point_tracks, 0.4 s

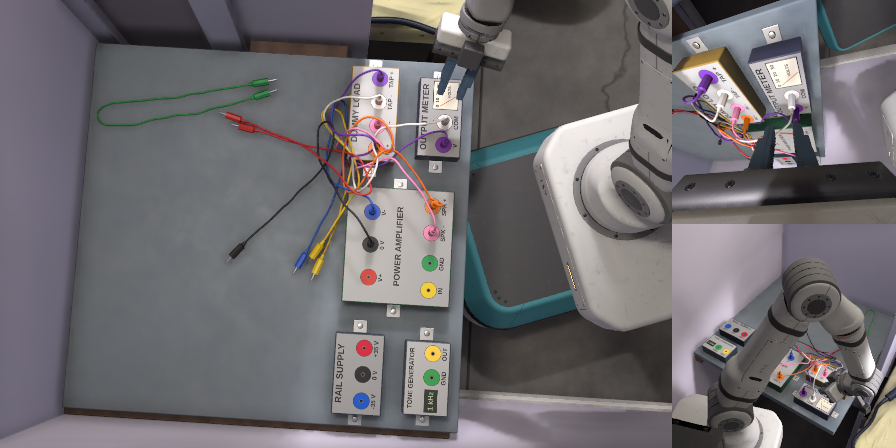R 189 -220 1323, -21 62 75, 96 26 6, 21. Base. Camera 1427, -1 -10 -100
0: (476.6, 28.3, 1.232)
1: (439.1, 84.0, 1.322)
2: (463.2, 90.9, 1.324)
base: (0.000, 0.000, 0.000)

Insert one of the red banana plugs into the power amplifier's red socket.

0: (456.2, 33.5, 1.164)
1: (412.0, 78.3, 1.263)
2: (436.2, 80.5, 1.275)
